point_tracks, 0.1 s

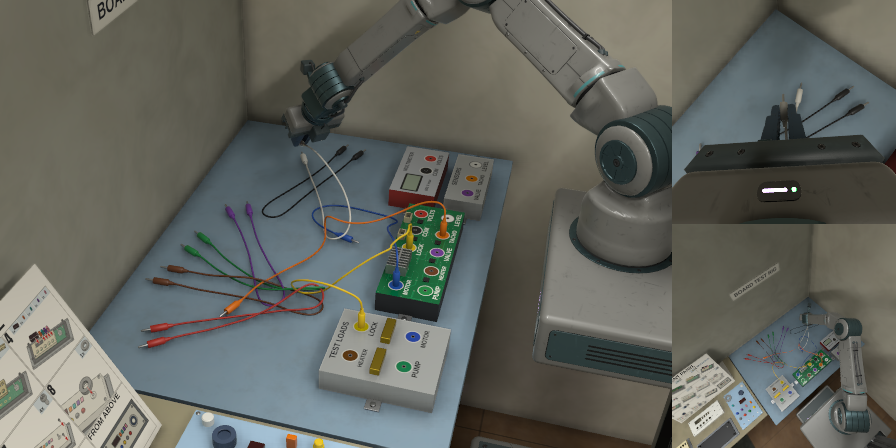R -73 -176 1813, -30 35 89, 88 -25 39, 10. Base. Camera 1008, 1 -81 -58
0: (315.6, 110.7, 1.707)
1: (293.0, 139.5, 1.807)
2: (306.2, 136.3, 1.819)
base: (0.000, 0.000, 0.000)

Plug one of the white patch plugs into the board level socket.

0: (331.2, 103.6, 1.683)
1: (314.9, 140.7, 1.781)
2: (323.8, 138.6, 1.788)
